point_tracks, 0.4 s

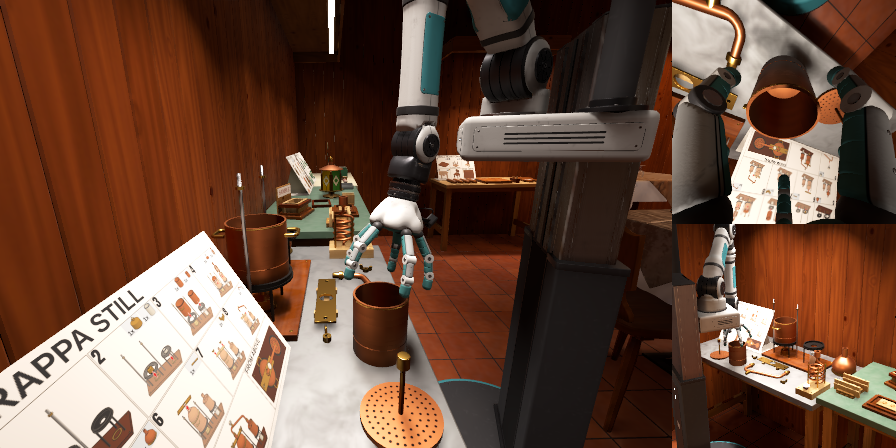R 95 97 597, -21 97 11, -34 3 -94, 154, tips 0 -85 147, 81 -27 147, 50 68 147, -50 69 147, -81 -27 147. Base. Camera 425, -2 -96 -26
0: (397.7, 212.8, 0.584)
1: (390.8, 265.2, 0.679)
2: (373.3, 282.0, 0.516)
3: (0.000, -0.085, 0.147)
4: (0.081, -0.027, 0.147)
5: (0.050, 0.068, 0.147)
6: (-0.050, 0.069, 0.147)
7: (-0.081, -0.027, 0.147)
base: (0.000, 0.000, 0.000)

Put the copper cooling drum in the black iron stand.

0: (394.7, 236.2, 0.594)
1: (387.8, 285.1, 0.683)
2: (371.3, 305.8, 0.532)
3: (0.000, -0.081, 0.147)
4: (0.074, -0.024, 0.147)
5: (0.045, 0.061, 0.147)
6: (-0.046, 0.063, 0.147)
7: (-0.075, -0.024, 0.147)
